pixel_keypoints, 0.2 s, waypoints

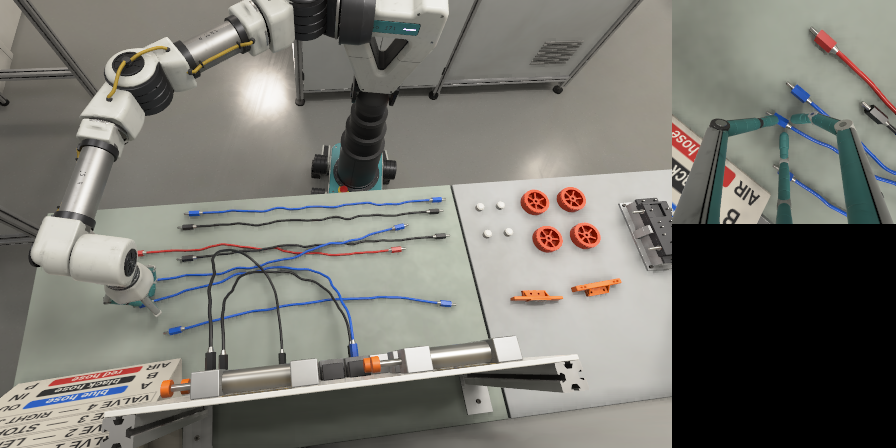R -442 181 853, -23 42 88, 93 -18 33, 23, tips 0 -17 199, 16 9 200, -16 9 199. Base. Camera 904, 6 -37 -93

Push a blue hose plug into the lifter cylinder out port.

R299594509299618505323610509t500497502i500500500m500500500 B500500500
